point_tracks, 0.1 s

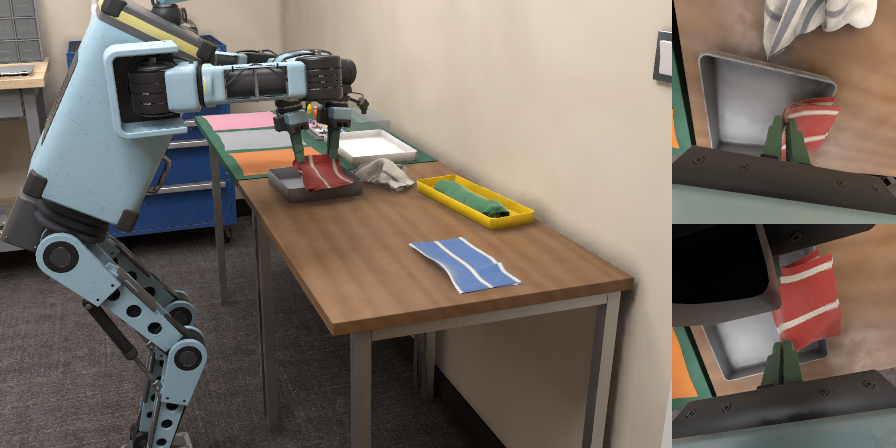R -92 -169 1976, 18 94 28, 35 21 -91, 2. L -10 -181 2005, -8 98 19, 35 21 -92, 7. Base. Camera 1381, -1 -94 -34
0: (289.6, 109.9, 1.942)
1: (297.4, 155.8, 1.986)
2: (300.1, 157.0, 1.966)
10: (334.7, 106.0, 1.982)
11: (332.9, 153.6, 1.993)
12: (329.3, 152.3, 2.018)
base: (0.000, 0.000, 0.000)

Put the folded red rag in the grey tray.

0: (287.8, 113.8, 1.962)
1: (296.4, 159.7, 2.000)
2: (299.0, 160.4, 1.979)
10: (332.2, 109.9, 2.002)
11: (331.6, 157.0, 2.005)
12: (328.0, 156.2, 2.031)
